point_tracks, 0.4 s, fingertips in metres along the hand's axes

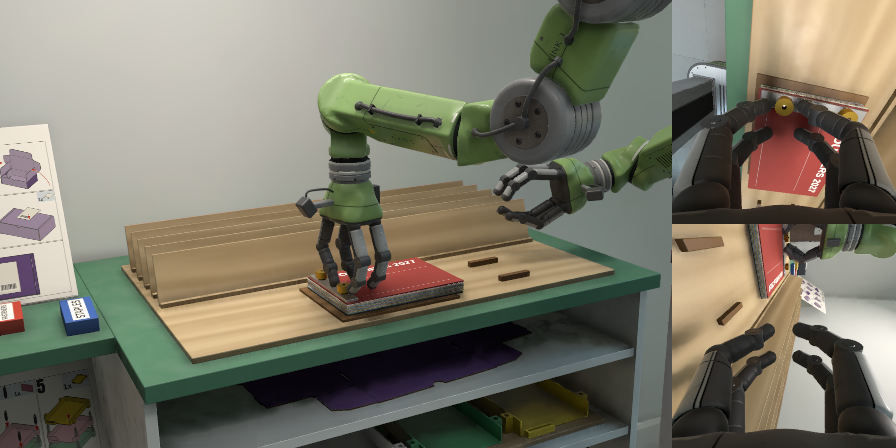R 294 -36 1384, -96 27 -10, -23 -92 -33, 19, tips 18 -17 147, 18 17 147, -18 17 147, -18 -18 147. L 25 81 1186, 3 97 25, -59 -18 79, 26, tips 18 21 146, 18 -21 146, -18 -21 146, -18 20 146. Base. Camera 1257, -3 -97 -25
0: (571.6, 182.9, 1.396)
1: (508.3, 212.1, 1.390)
2: (504.8, 191.2, 1.377)
3 thumb: (0.018, -0.017, 0.147)
4 index: (0.018, 0.017, 0.147)
5 middle: (-0.018, 0.017, 0.147)
6 ring: (-0.018, -0.018, 0.147)
10: (349.8, 198.5, 1.156)
11: (342.8, 274.6, 1.205)
12: (361.9, 282.1, 1.168)
13 thumb: (0.018, 0.021, 0.146)
14 index: (0.018, -0.021, 0.146)
15 middle: (-0.018, -0.021, 0.146)
16 ring: (-0.018, 0.020, 0.146)
base: (0.000, 0.000, 0.000)

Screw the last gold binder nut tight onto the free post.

0: (571.5, 183.0, 1.396)
1: (508.3, 212.2, 1.390)
2: (504.7, 191.2, 1.377)
3 thumb: (0.018, -0.017, 0.146)
4 index: (0.018, 0.018, 0.147)
6 ring: (-0.018, -0.017, 0.147)
10: (339.0, 197.7, 1.163)
11: (326.3, 277.5, 1.194)
12: (357.4, 276.2, 1.194)
15 middle: (-0.018, -0.020, 0.146)
